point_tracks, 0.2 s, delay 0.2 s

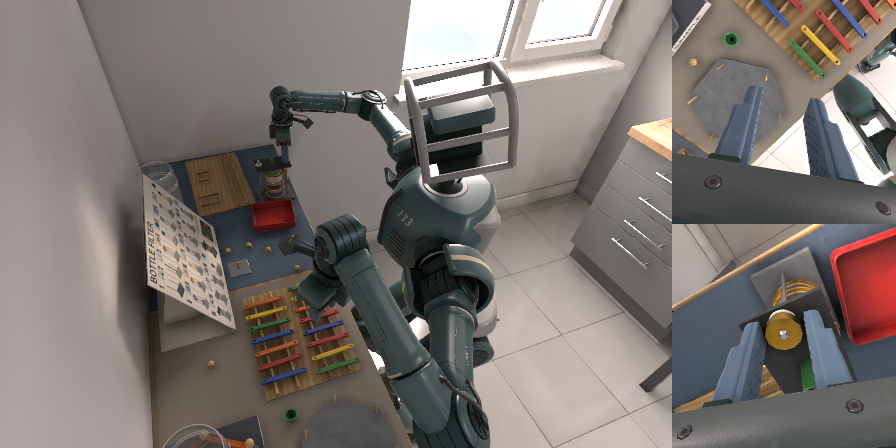R -173 -233 1415, -2 72 69, 9 69 -72, 31. L -24 154 763, -15 64 76, 63 -53 57, 32. Base. Camera 979, 2 -72 -69
0: (282.0, 123.4, 1.332)
1: (284.3, 150.5, 1.433)
2: (284.3, 159.0, 1.396)
10: (330.9, 271.0, 0.672)
11: (330.8, 297.7, 0.778)
12: (312.3, 316.0, 0.748)
base: (0.000, 0.000, 0.000)

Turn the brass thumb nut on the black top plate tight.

0: (282.0, 123.2, 1.332)
1: (284.2, 152.9, 1.421)
2: (284.2, 156.2, 1.407)
10: (330.9, 271.0, 0.672)
11: (330.8, 297.6, 0.778)
12: (312.3, 315.9, 0.748)
